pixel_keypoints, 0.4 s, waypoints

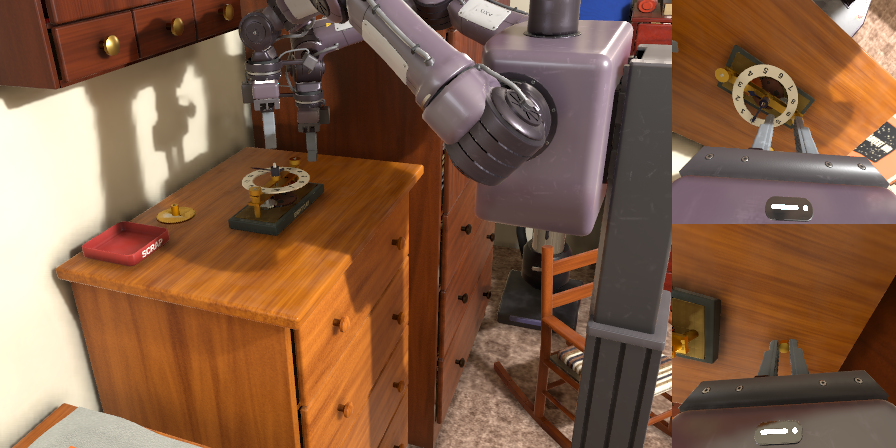R -56 -166 1566, 5 90 43, 4 -43 90, 15. L -128 -166 1284, 5 90 43, 10 42 -90, 28. Base. Camera 574, -4 -90 -43

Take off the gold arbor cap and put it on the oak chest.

R476340515478413519478408511 L432299541432392542443381538 B500500500
